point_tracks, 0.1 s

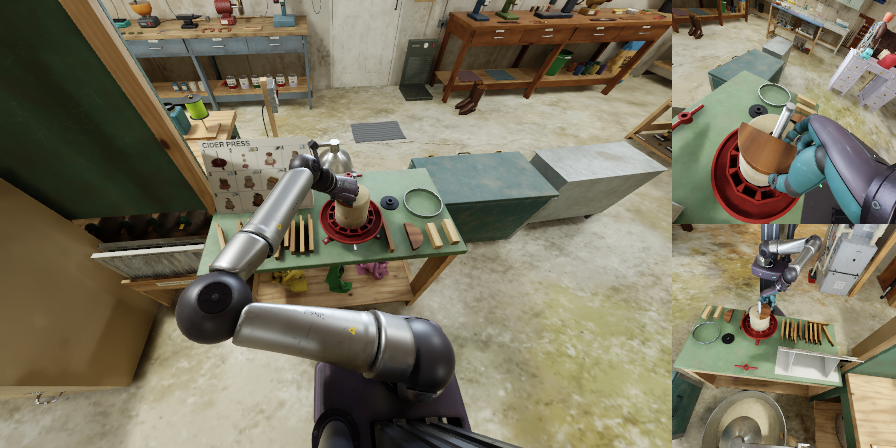R 26 -93 759, -4 31 95, 99 -10 7, 31, tips 14 15 124, 15 76 125, 6 45 62, -10 42 56, -22 42 51. Base. Camera 772, 0 -59 -81
0: (345.6, 177.5, 0.645)
1: (335.3, 196.1, 0.757)
2: (350.1, 194.7, 0.761)
3: (0.014, 0.015, 0.124)
4: (0.015, 0.076, 0.125)
5: (0.006, 0.045, 0.062)
6: (-0.010, 0.042, 0.056)
7: (-0.022, 0.042, 0.051)
base: (0.000, 0.000, 0.000)

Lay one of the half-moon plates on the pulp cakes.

0: (346.0, 177.8, 0.646)
1: (337.8, 196.1, 0.758)
2: (348.2, 195.1, 0.761)
3: (0.016, 0.040, 0.119)
4: (0.018, 0.050, 0.119)
5: (0.007, 0.045, 0.062)
6: (-0.011, 0.042, 0.056)
base: (0.000, 0.000, 0.001)
